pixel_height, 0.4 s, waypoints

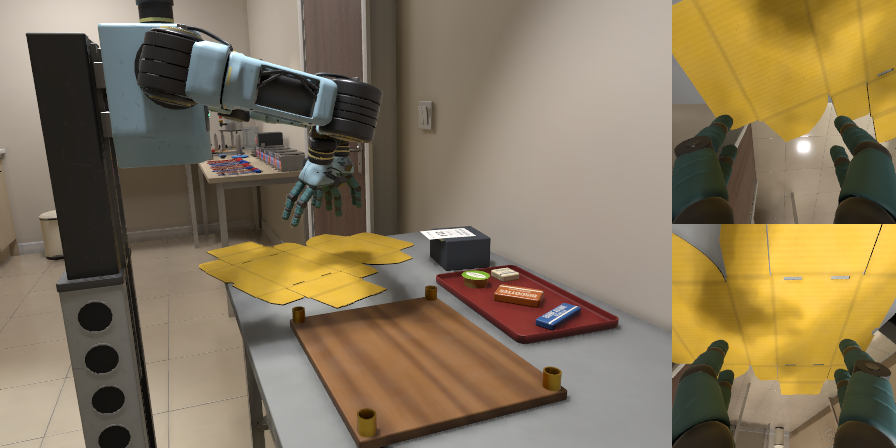R -65 263 1189, -18 96 21, -76 0 -65, 112, tips 19 -66 131, 19 66 131, -19 66 131, -19 -66 131. L -8 286 1431, -8 100 -3, -95 -9 -31, 106, tips 19 61 132, 19 -61 132, -19 -62 132, -19 62 132. Base. Camera 401, -1 24 97, 100 4 0

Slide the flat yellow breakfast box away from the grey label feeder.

R312232068500500500500t500500500i500500500m500500500r500500500 L357214079500500500466t500482497i500518498m500518498r500482498 B500500500
